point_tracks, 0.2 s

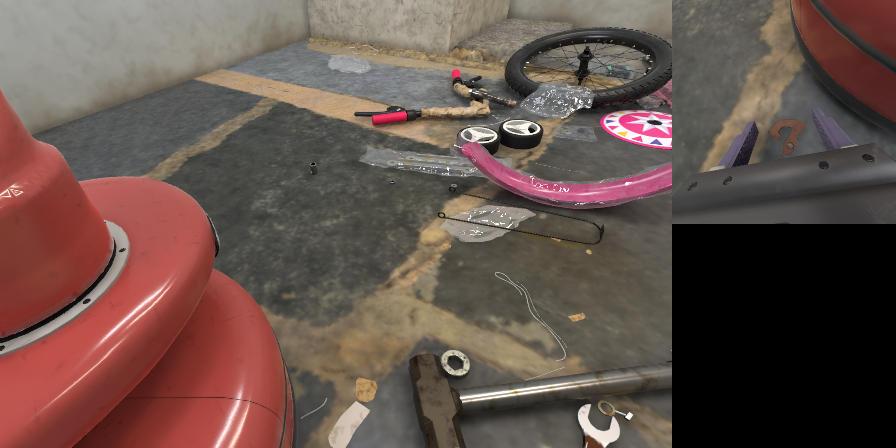R -440 113 691, 68 56 47, 1 64 -77, 76. Camera 523, -8 -77 -63
0: (30.7, 249.6, 0.634)
1: (111.1, 265.0, 0.728)
2: (86.2, 304.3, 0.654)

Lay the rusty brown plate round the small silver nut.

0: (35.1, 255.8, 0.643)
1: (113.9, 270.2, 0.737)
2: (89.7, 309.7, 0.663)
